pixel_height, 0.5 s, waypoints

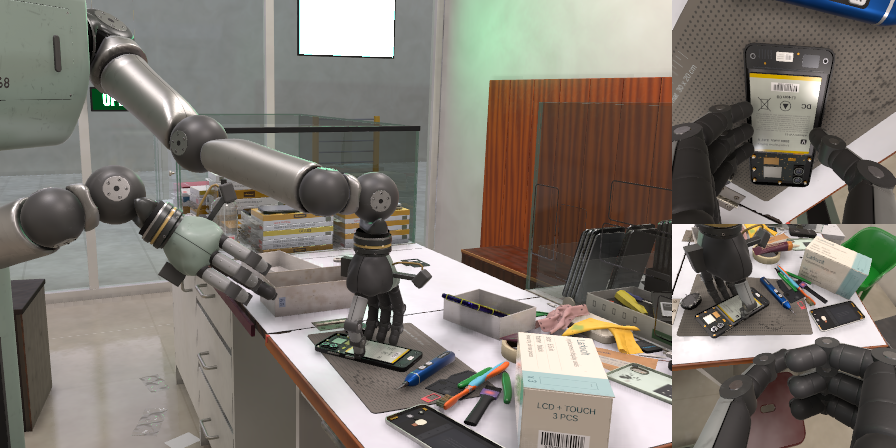R -94 268 856, 81 57 10, 27 -22 -94, 0, tips 0 0 145, 23 11 108, 0 11 108, -23 11 108. L 59 392 988, 0 100 1, -52 1 -85, 54, tips 0 34 145, 23 -38 146, 0 -38 146, -23 -37 147. Camera 417, 0 20 98, 100 -1 0

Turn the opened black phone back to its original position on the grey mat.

R264289149500500498500t500500500i500500500m500500500r500500500 L369332037500499500485t500464485i500519496m500519496r500519496
